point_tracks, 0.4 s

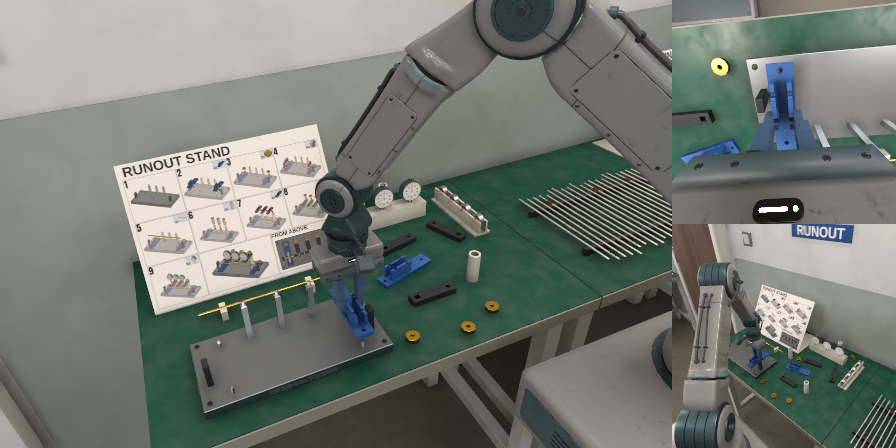R 24 134 863, 5 83 55, -92 25 -29, 23. Base. Camera 668, -6 -83 -55
0: (346.1, 244.1, 0.796)
1: (360.0, 295.8, 0.869)
2: (337.6, 303.1, 0.857)
base: (0.000, 0.000, 0.000)

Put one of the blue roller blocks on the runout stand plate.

0: (345.0, 247.4, 0.804)
1: (353.2, 300.4, 0.873)
2: (342.9, 303.9, 0.867)
